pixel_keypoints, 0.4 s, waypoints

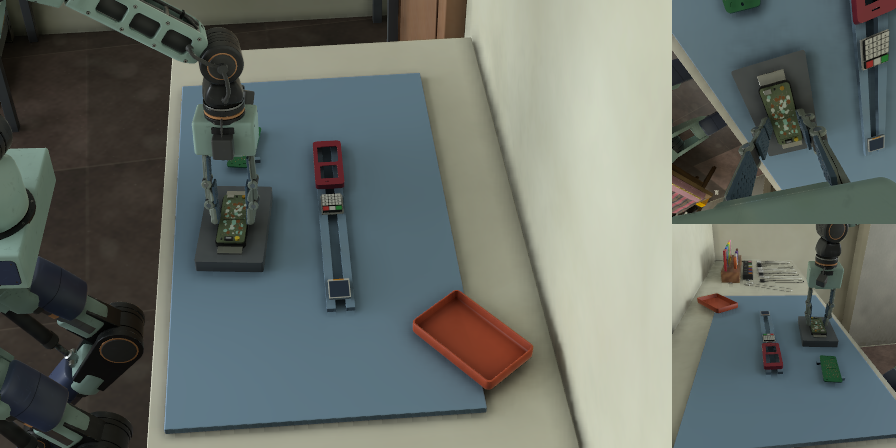R -168 -24 1826, 1 80 59, 100 2 -5, 44. Camera 1319, -2 -72 -70

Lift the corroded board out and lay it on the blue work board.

R391379497378472498414473498
